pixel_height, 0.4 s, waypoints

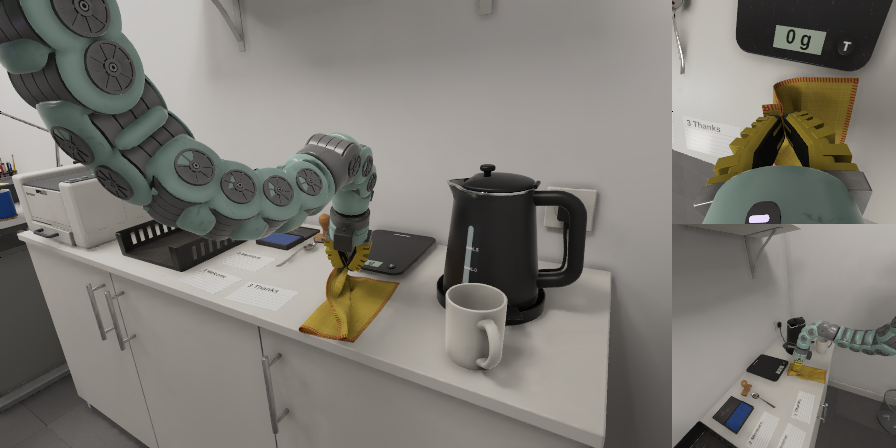R 0 315 698, -9 95 31, 96 16 -22, 0. Camera 380, -2 32 95, 100 7 0

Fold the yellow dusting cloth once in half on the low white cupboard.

R361262056506520507499
